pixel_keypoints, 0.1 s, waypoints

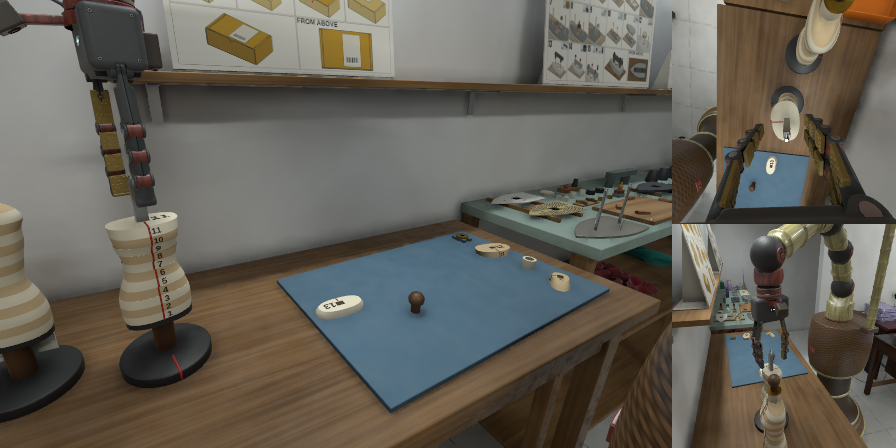R -238 -48 414, 1 95 32, -64 -24 73, 66. Camera 355, 1 -94 -34

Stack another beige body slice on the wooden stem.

R280214463
